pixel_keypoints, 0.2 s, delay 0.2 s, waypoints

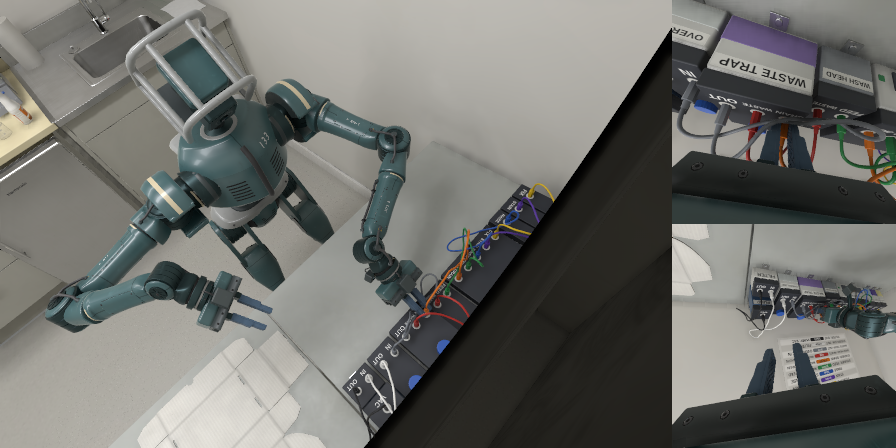R -154 198 777, 88 41 24, 26 -84 48, 25. L 218 212 915, 67 72 17, 66 -69 30, 11. Base. Camera 1039, -19 -53 -82

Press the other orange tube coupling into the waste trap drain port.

R373607499 L555575497589620494584629498 B500500500
